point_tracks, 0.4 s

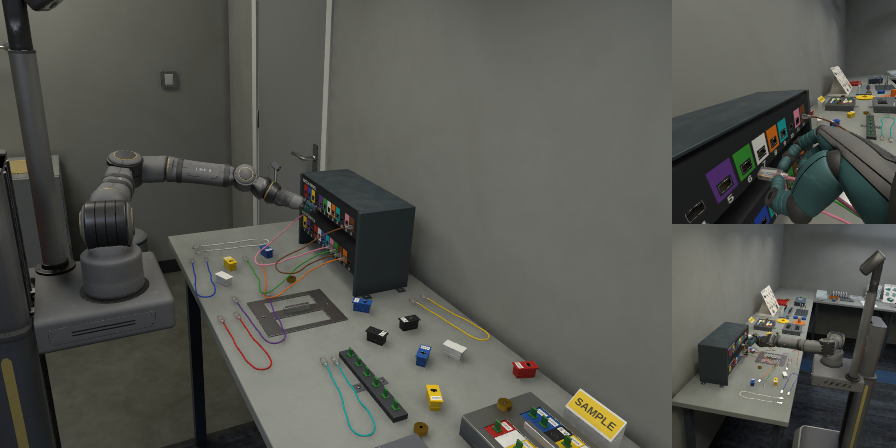R -65 -36 1528, 64 40 66, 61 26 -75, 2, tips 15 28 91, 17 47 92, 6 38 52. Base. Camera 706, 5 -93 -36
0: (283.3, 192.2, 1.450)
1: (310.3, 209.5, 1.537)
2: (314.7, 211.4, 1.520)
3: (0.015, 0.028, 0.091)
4: (0.017, 0.047, 0.092)
5: (0.006, 0.038, 0.052)
base: (0.000, 0.000, 0.000)

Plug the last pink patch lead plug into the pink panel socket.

0: (283.7, 221.0, 1.493)
1: (307.6, 236.9, 1.584)
2: (311.9, 238.8, 1.570)
3: (0.016, 0.036, 0.087)
4: (0.017, 0.039, 0.087)
